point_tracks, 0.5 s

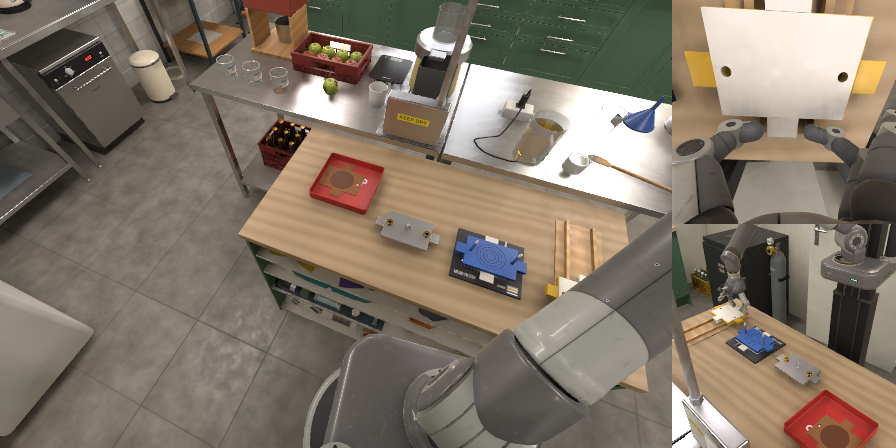R 686 271 813, 0 55 83, 92 33 -22, 49, tips 0 -37 159, 30 124 157, 0 35 161, -30 125 157. Base. Camera 1729, 0 -55 -83
0: (624.3, 309.2, 0.713)
1: (574.8, 318.1, 0.821)
2: (602.9, 328.3, 0.806)
3: (0.000, -0.037, 0.159)
4: (0.030, 0.124, 0.157)
5: (0.000, 0.035, 0.161)
6: (-0.030, 0.125, 0.157)
base: (0.000, 0.000, 0.000)

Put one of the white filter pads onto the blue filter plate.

0: (623.4, 309.3, 0.714)
1: (577.4, 319.4, 0.820)
2: (599.2, 327.2, 0.808)
3: (0.000, -0.028, 0.158)
4: (0.030, 0.125, 0.157)
5: (0.000, 0.025, 0.160)
6: (-0.030, 0.125, 0.156)
